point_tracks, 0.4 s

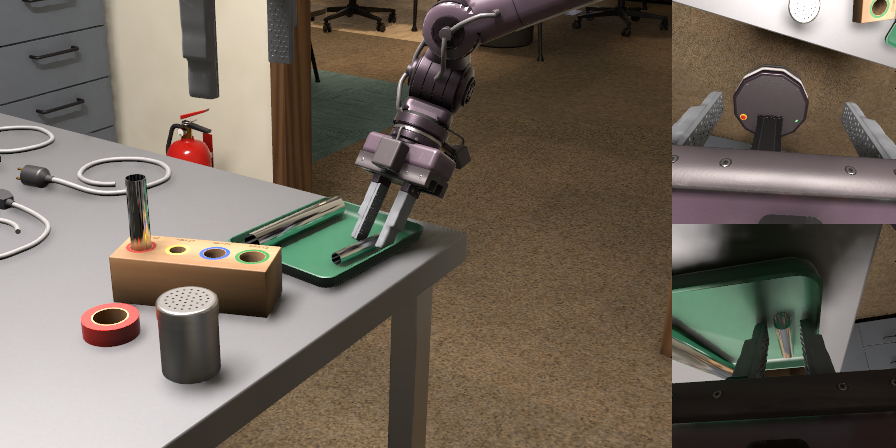R 45 15 1145, -41 91 -7, 72 27 -64, 29. L -70 -123 724, 0 92 39, 41 -35 84, 110. Camera 482, 0 -92 -39
0: (412.1, 145.7, 1.154)
1: (357.6, 229.7, 1.160)
2: (387.7, 240.9, 1.129)
10: (238.1, -103.0, 0.677)
11: (282.8, 45.5, 0.778)
12: (199.1, 81.6, 0.669)

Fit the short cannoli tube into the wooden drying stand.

0: (412.0, 145.6, 1.153)
1: (366.3, 232.9, 1.151)
2: (378.6, 237.4, 1.138)
10: (237.9, -102.9, 0.677)
11: (282.6, 45.5, 0.778)
12: (198.9, 81.8, 0.669)
